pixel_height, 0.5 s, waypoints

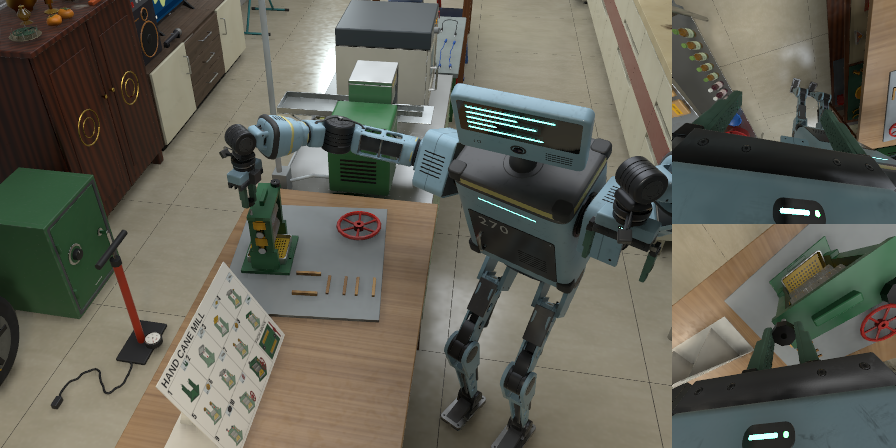R -295 1101 1528, 0 100 -1, 48 1 88, 29. L 551 897 989, 0 100 0, -76 0 65, 110. Base. Camera 1390, -2 62 79, 100 3 0

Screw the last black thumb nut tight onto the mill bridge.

R249206266500501499491 L614262494 B500500500
